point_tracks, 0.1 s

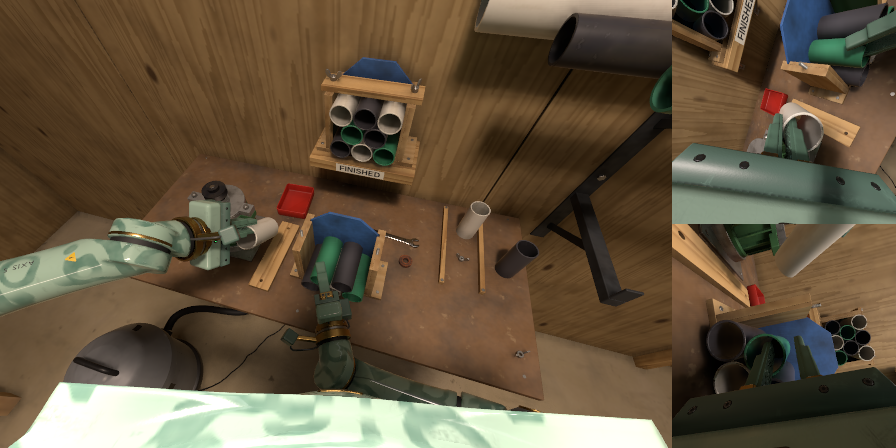R -33 107 616, -19 -79 58, -1 -59 -81, 29. L -176 4 557, 42 -13 90, -9 98 19, 6. Base. Head 3 54. Camera 663, 0 -59 -81
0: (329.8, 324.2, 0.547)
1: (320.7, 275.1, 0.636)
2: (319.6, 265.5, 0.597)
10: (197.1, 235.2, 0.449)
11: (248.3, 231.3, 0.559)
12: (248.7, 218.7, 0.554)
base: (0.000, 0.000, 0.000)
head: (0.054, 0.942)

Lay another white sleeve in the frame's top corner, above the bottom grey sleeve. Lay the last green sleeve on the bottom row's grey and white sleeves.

0: (329.5, 324.3, 0.547)
1: (320.6, 276.4, 0.641)
2: (319.2, 264.4, 0.592)
10: (204.6, 249.6, 0.439)
11: (255.6, 227.5, 0.543)
12: (254.8, 218.1, 0.534)
head: (0.057, 0.944)
